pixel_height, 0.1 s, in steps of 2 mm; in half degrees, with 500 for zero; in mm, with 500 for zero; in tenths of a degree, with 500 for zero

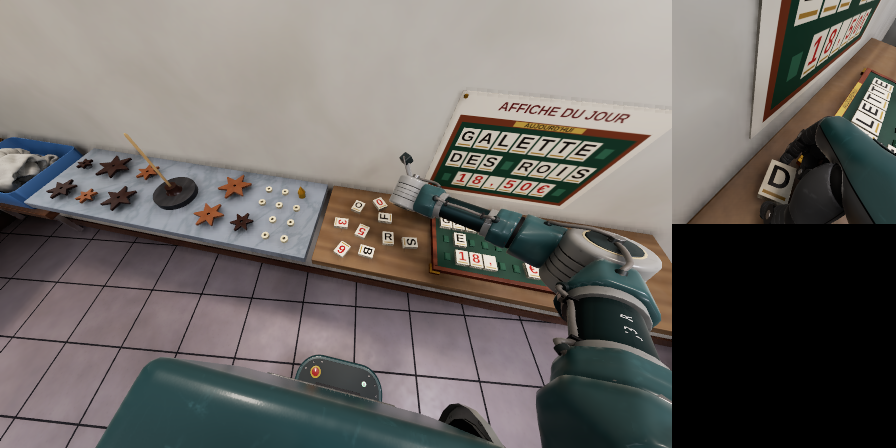R 266 570 464, -4 91 41, 100 0 9, 28, tips 16 17 125, 15 75 125, 6 44 74, -10 40 66, -21 39 59. Base. Camera 1465, 0 82 57, 100 0 0

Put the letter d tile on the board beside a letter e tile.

R417205447500500500483t499506499i500495499m500500500r500500499l500500500 B500500500
